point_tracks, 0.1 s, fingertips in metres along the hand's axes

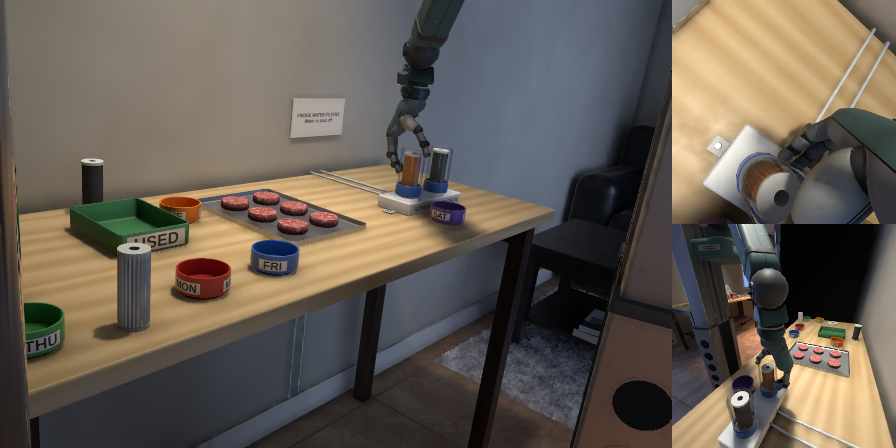R 172 -145 1354, 32 93 -17, -60 33 73, 69, tips 15 6 124, 22 91 125, 4 90 125. Camera 361, 11 -95 -30
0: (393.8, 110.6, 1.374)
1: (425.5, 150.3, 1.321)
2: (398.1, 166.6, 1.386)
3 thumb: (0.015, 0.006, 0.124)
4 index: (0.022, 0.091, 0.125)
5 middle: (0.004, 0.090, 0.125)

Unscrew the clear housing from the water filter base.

0: (385.4, 111.4, 1.346)
1: (425.1, 151.0, 1.337)
2: (396.5, 166.2, 1.368)
3 thumb: (0.016, 0.027, 0.123)
4 index: (0.020, 0.079, 0.126)
5 middle: (0.004, 0.082, 0.124)
